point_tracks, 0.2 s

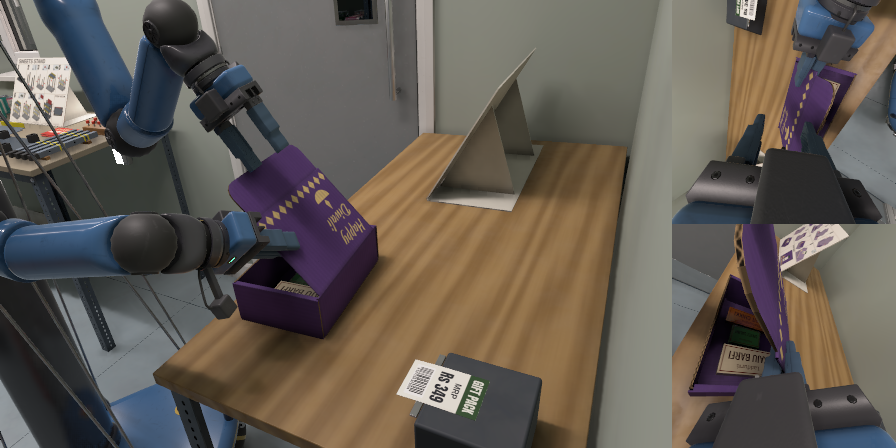R -75 31 751, 69 3 72, 63 -52 -58, 8. L -108 -109 748, 58 79 20, -73 39 56, 53. Base. Camera 513, -10 -88 -47
0: (217.8, 242.9, 0.664)
1: (280.4, 247.8, 0.759)
2: (291.0, 238.5, 0.743)
10: (214.7, 84.8, 0.725)
11: (248.8, 162.6, 0.769)
12: (279.8, 140.0, 0.728)
base: (0.000, 0.000, 0.000)

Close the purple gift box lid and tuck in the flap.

0: (217.9, 244.0, 0.664)
1: (282.0, 247.0, 0.757)
2: (289.6, 240.3, 0.745)
10: (215.3, 96.4, 0.737)
11: (246.4, 173.0, 0.783)
12: (276.8, 153.5, 0.740)
